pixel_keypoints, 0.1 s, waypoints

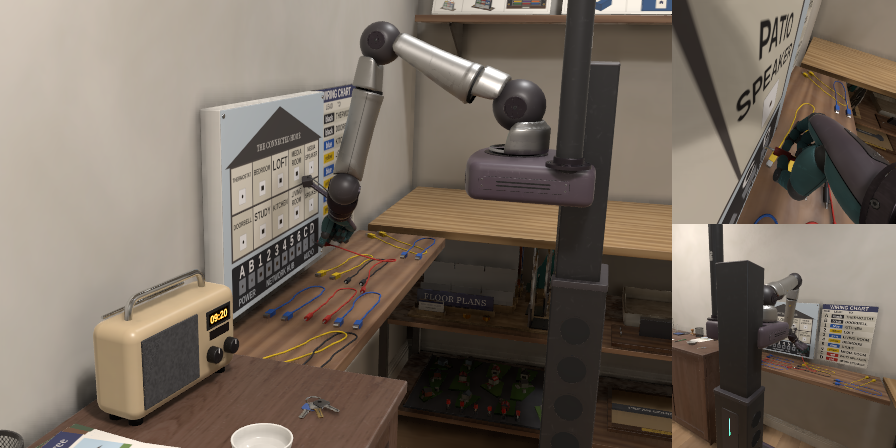R -34 60 2020, -39 85 35, 35 -21 91, 1, tips 18 35 106, 19 56 108, 6 45 63, -10 44 55, -22 42 51. Base. Camera 624, 1 -97 -24

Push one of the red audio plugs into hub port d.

R502472500483532502485530498t502511495i503489493m500500500r500500500l501501499 B500500500
